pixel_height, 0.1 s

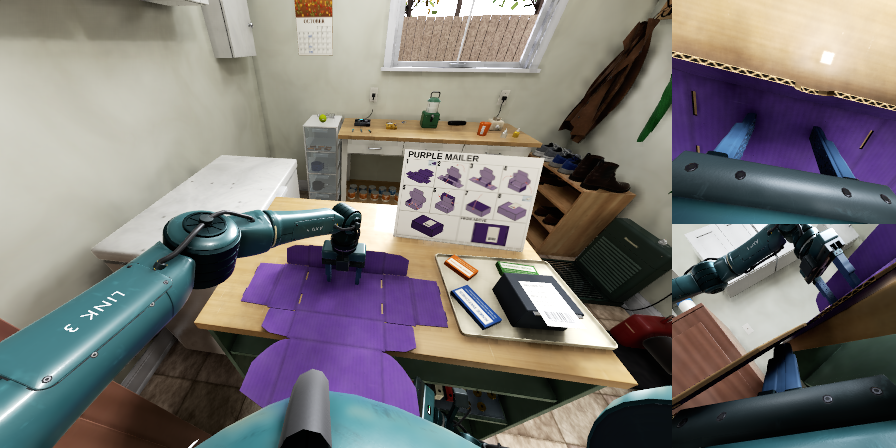R 89 543 171, -76 -31 57, 42 43 80, 0. L 21 524 407, 0 100 -4, 99 0 -13, 70. Base. Camera 539, 0 62 78, 100 0 0

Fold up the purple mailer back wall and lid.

R379367023488501487500 L342279007499500499501
